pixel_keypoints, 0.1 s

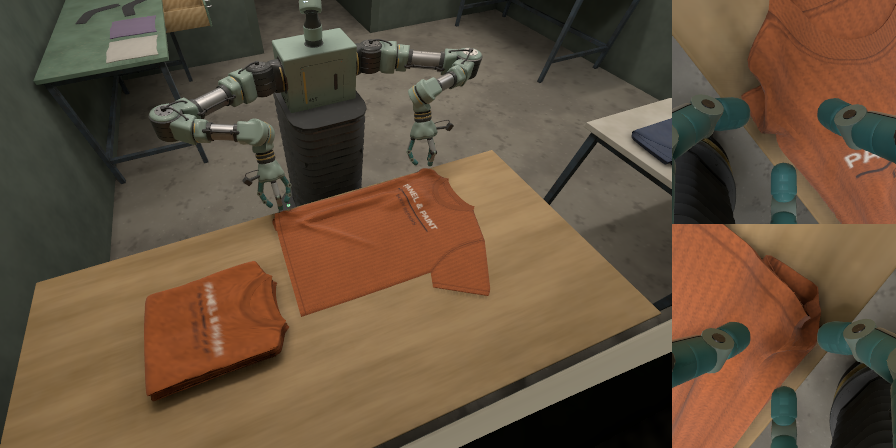R -196 -72 1106, 18 87 46, -31 -40 86, 48, tips 0 -32 147, 28 16 147, -28 16 147. L 336 -239 1218, 18 87 47, 32 40 -86, 48, tips 0 32 146, 28 -16 146, -28 -16 147. Base. Camera 893, -2 -61 -79

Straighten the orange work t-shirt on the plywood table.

R433412464444468474440453479t500500500i500500500m500500500 L590349468594402480584393478t500500500i500500500m500500500
